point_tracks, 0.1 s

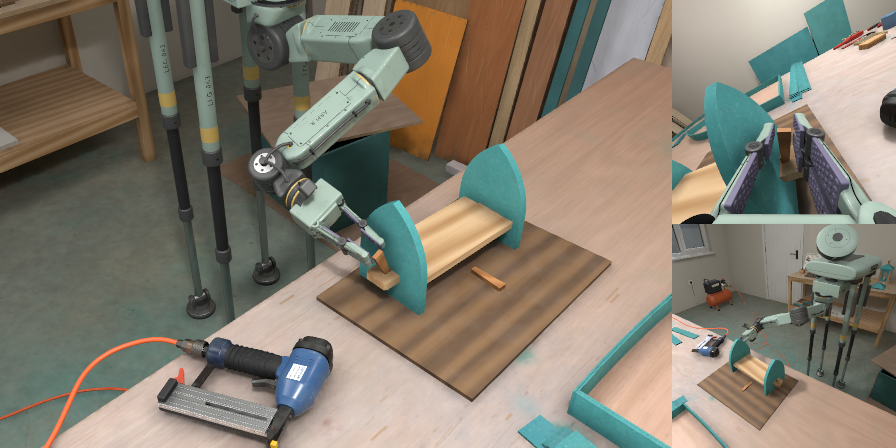R 55 39 1224, 72 55 -43, -67 72 -20, 23. Base. Camera 884, 0 -80 -59
0: (317.5, 207.6, 1.275)
1: (375.8, 236.8, 1.228)
2: (359.0, 255.2, 1.220)
base: (0.000, 0.000, 0.000)

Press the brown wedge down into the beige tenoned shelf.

0: (314.7, 204.4, 1.264)
1: (371.6, 235.7, 1.217)
2: (359.0, 249.7, 1.210)
